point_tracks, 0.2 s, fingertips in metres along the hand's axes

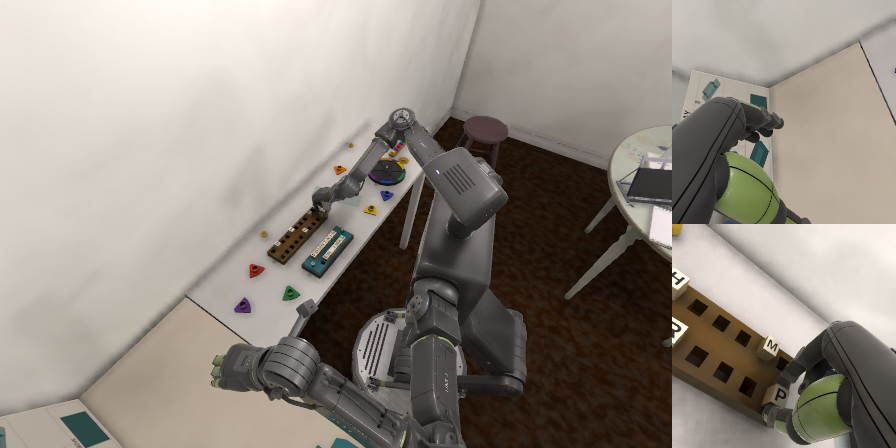R -57 -47 1401, -3 63 78, -82 -46 34, 7, tips 15 31 125, 15 62 126, 6 43 74, -10 40 66, -21 39 60. L -156 288 681, 0 64 77, 94 25 -21, 96, tips 15 12 123, 21 -106 124, 4 -106 125, -13 -107 122, -28 -104 102. Base. Camera 1087, 0 -64 -77
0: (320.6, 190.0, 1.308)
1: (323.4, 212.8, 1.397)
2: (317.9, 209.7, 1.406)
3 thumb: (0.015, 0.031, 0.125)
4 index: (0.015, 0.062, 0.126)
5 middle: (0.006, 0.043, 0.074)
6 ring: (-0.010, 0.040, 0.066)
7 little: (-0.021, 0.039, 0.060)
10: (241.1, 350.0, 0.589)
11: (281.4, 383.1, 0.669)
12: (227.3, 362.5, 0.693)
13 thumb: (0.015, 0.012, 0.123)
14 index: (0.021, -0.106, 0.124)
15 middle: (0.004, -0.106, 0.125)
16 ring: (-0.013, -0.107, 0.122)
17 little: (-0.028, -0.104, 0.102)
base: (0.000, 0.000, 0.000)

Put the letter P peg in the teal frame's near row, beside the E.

0: (320.5, 189.1, 1.304)
1: (322.6, 211.6, 1.394)
2: (318.5, 209.3, 1.401)
3 thumb: (0.016, 0.040, 0.121)
4 index: (0.017, 0.052, 0.122)
5 middle: (0.006, 0.043, 0.072)
6 ring: (-0.010, 0.040, 0.064)
7 little: (-0.021, 0.040, 0.058)
10: (241.1, 350.0, 0.589)
11: (281.4, 383.2, 0.669)
12: (227.3, 362.6, 0.693)
